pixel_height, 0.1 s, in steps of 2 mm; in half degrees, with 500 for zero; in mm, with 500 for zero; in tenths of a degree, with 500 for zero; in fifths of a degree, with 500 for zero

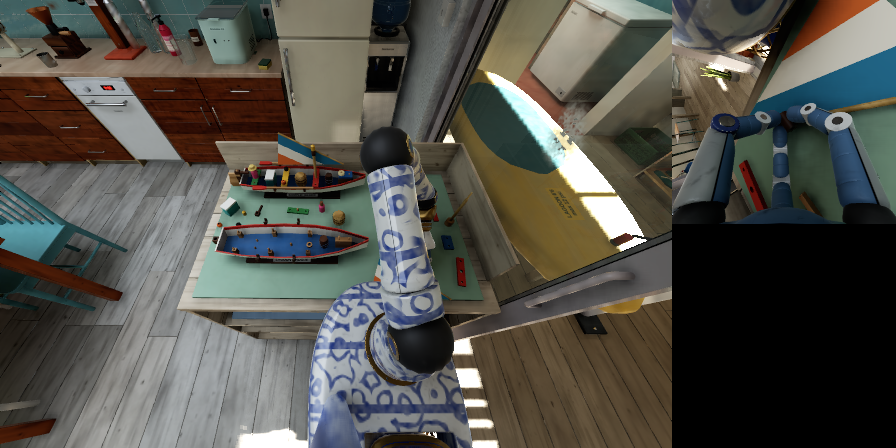R 265 707 268, -2 71 -70, 2 70 71, 12, tips 0 -12 142, 15 4 144, -15 3 143. Base. Head 0 57. Camera 1594, 0 84 55, 100 0 0

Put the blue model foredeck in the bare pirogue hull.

R415272443500500500508t500494503i503504502m497505502 B500500500
